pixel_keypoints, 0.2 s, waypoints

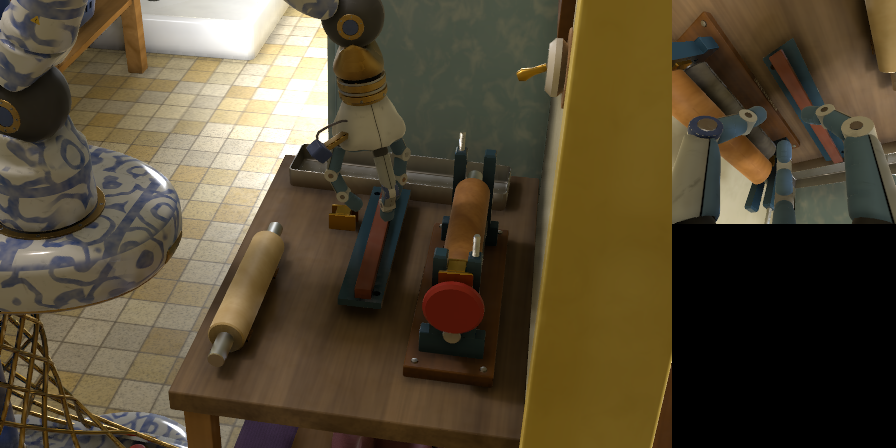R 55 -31 1319, 14 84 52, -31 -46 83, 43, tips 0 -30 146, 25 15 146, -25 15 147. Base. Camera 840, 0 -84 -55

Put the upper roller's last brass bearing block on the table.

R548338460567485460548449465i499500500m500500500 B500500500
